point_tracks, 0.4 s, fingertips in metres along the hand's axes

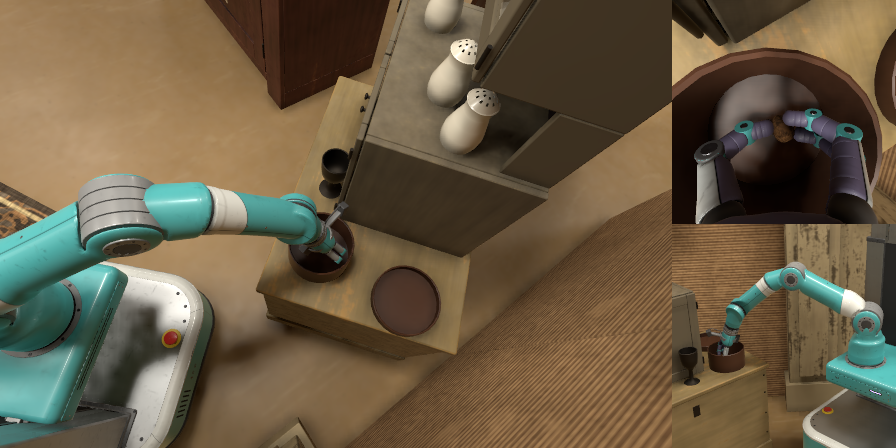R -13 51 843, 26 26 93, 71 60 -36, 12, tips 0 -16 108, 10 6 109, -10 15 109. Camera 823, 12 -38 -92
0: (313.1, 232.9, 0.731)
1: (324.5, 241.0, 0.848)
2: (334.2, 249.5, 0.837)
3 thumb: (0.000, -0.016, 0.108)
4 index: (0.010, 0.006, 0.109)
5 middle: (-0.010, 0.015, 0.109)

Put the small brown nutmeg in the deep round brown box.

0: (312.7, 236.7, 0.751)
1: (325.7, 245.6, 0.866)
2: (331.6, 250.9, 0.859)
3 thumb: (0.000, -0.013, 0.107)
4 index: (0.010, 0.004, 0.108)
5 middle: (-0.010, 0.012, 0.108)
